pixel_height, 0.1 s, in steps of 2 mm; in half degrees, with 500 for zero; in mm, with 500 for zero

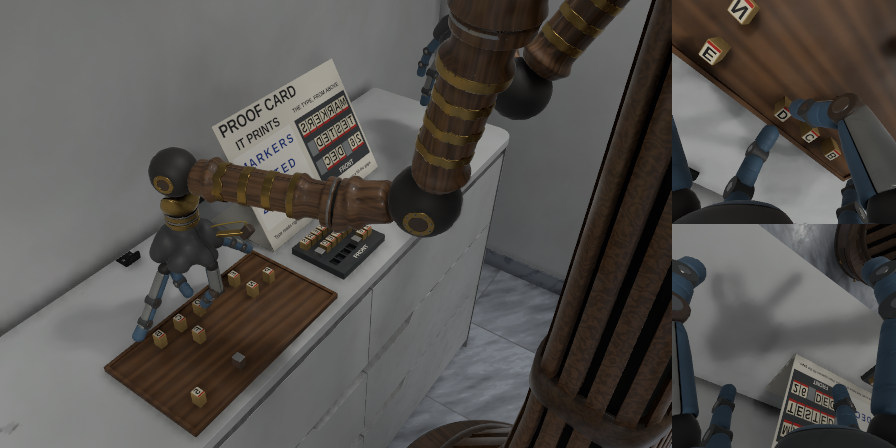R 296 705 1437, 0 100 0, -74 0 -67, 195, tips 0 -110 179, 109 0 179, 0 109 179, -109 0 179. L -261 873 880, 0 100 0, 81 0 -59, 25, tips 0 22 179, 146 0 158, 0 -23 179, -137 0 165. Camera 1826, 0 62 78, 100 -1 0

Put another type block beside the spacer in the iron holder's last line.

R454084561 L195295475500500500499t500500499i500500500m500500500r495500496
